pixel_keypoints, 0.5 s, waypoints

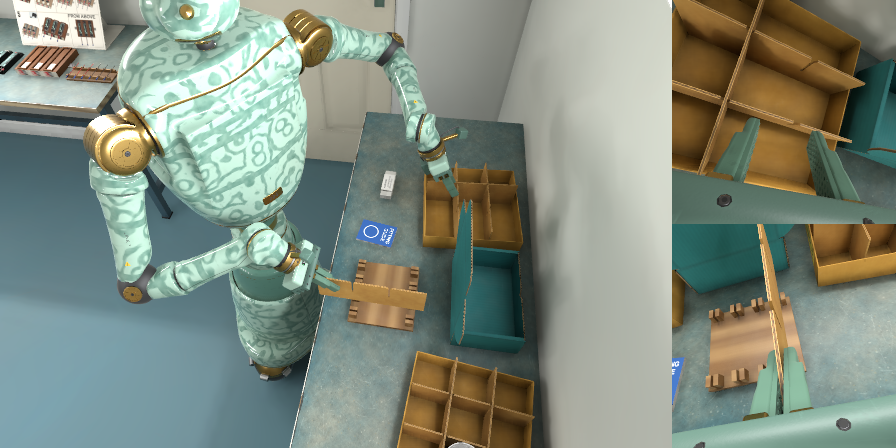R -4 144 1088, 77 49 42, -21 80 -56, 2. L 320 -105 1271, 52 65 55, -4 66 -75, 46. Base. Camera 1123, -6 -59 -81

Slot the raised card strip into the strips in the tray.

R436561407482585417479594428 L569429444576502427567487438 B500500500
